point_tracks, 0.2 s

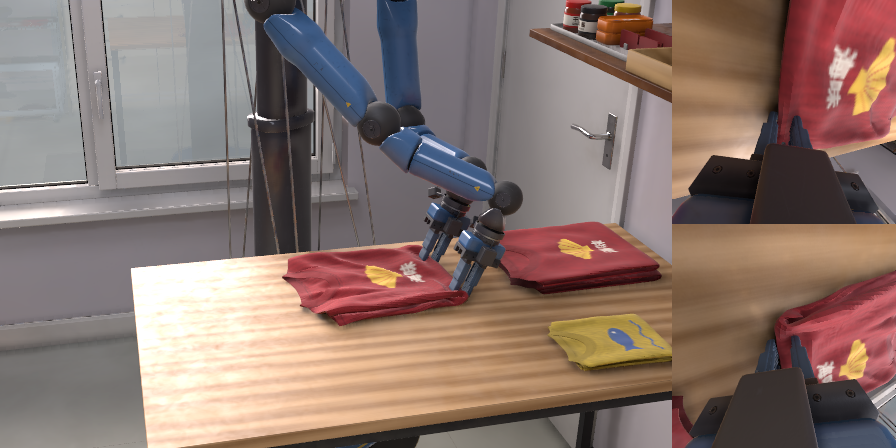R 277 141 2044, -39 88 26, -88 -27 -40, 22. L 223 77 2193, -40 88 25, -87 -28 -40, 21. Base. Camera 944, 1 -92 -39
0: (483.4, 239.1, 2.013)
1: (467.6, 289.0, 2.052)
2: (452.2, 284.4, 2.035)
10: (450.5, 210.9, 2.163)
11: (421.5, 253.2, 2.185)
12: (435.8, 257.8, 2.201)
base: (0.000, 0.000, 0.000)

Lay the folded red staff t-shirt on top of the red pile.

0: (482.9, 240.3, 2.013)
1: (466.3, 290.0, 2.051)
2: (452.0, 285.7, 2.036)
10: (450.5, 211.1, 2.162)
11: (421.5, 253.5, 2.184)
12: (435.7, 258.1, 2.201)
